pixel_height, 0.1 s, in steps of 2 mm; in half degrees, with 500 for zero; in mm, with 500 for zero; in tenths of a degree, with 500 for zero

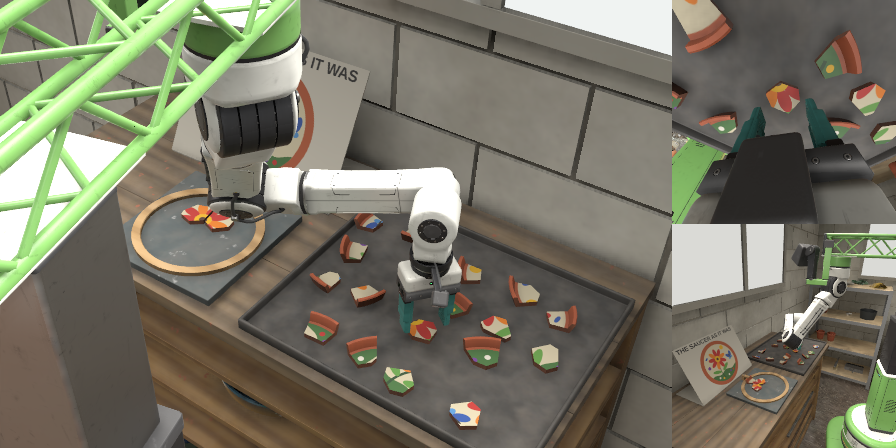R 159 1070 1054, 0 100 0, 97 0 26, 60. Base. Camera 1970, 0 63 77, 100 -1 0

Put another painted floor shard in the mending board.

R424319449500500500500 B500500500
